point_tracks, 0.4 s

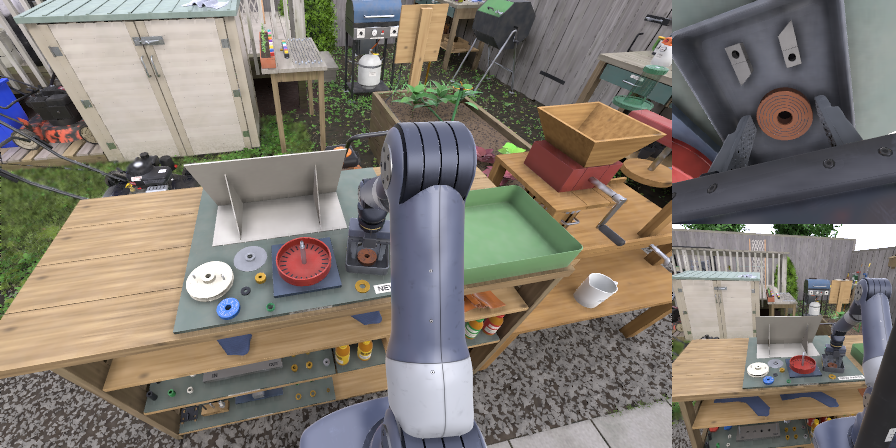R 90 87 851, -1 71 70, 100 7 -6, 65. Base. Camera 690, 0 -72 -70
0: (369.8, 223.6, 0.767)
1: (351.3, 252.2, 0.853)
2: (381.0, 254.4, 0.848)
base: (0.000, 0.000, 0.000)

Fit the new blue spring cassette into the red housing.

0: (370.5, 219.7, 0.756)
1: (351.7, 249.0, 0.842)
2: (381.8, 251.2, 0.837)
